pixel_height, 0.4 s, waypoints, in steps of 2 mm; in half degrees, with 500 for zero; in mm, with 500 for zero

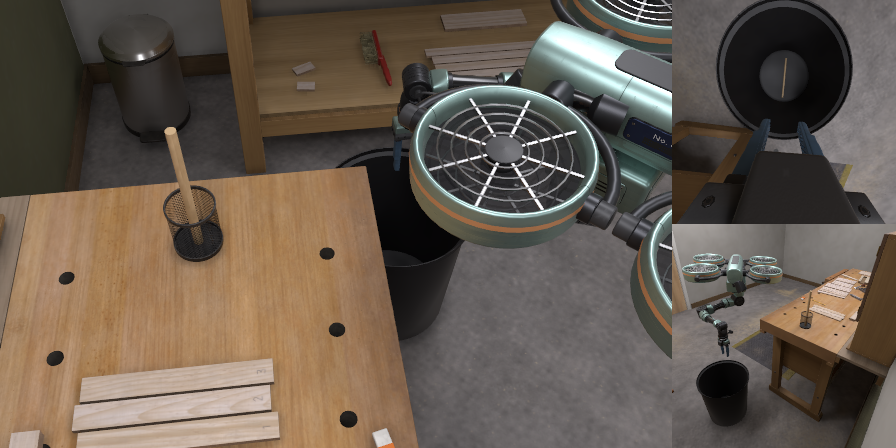R 159 1215 1132, 0 100 1, 99 0 16, 40. Camera 1858, 0 79 62, 100 1 0

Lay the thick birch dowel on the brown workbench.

R410132371
